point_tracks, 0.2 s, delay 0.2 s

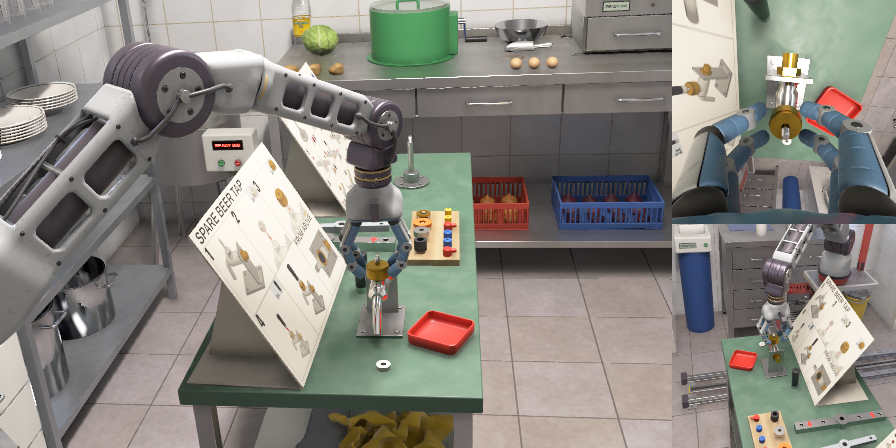R 68 68 1365, 6 91 41, 100 -4 -5, 36, tips 19 -26 146, 18 26 146, -18 26 146, -18 -26 146. Camera 754, -7 -91 -41
0: (372.9, 197.9, 1.316)
1: (359.0, 264.3, 1.366)
2: (392.3, 263.0, 1.364)
3: (0.019, -0.026, 0.146)
4: (0.018, 0.026, 0.146)
5: (-0.018, 0.026, 0.146)
6: (-0.018, -0.026, 0.146)

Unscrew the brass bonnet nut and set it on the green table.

0: (373.5, 197.9, 1.315)
1: (362.9, 264.3, 1.366)
2: (389.5, 263.1, 1.364)
3: (0.019, -0.020, 0.146)
4: (0.018, 0.019, 0.146)
5: (-0.018, 0.020, 0.146)
6: (-0.018, -0.021, 0.146)
